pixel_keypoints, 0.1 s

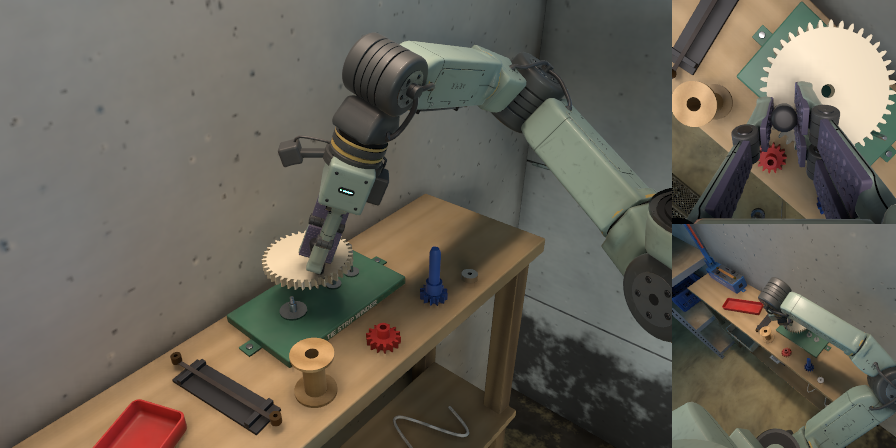R -23 38 734, -31 80 52, 5 -53 85, 17. Camera 552, -6 -85 -53

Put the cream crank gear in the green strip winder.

R493462503464582513465568494
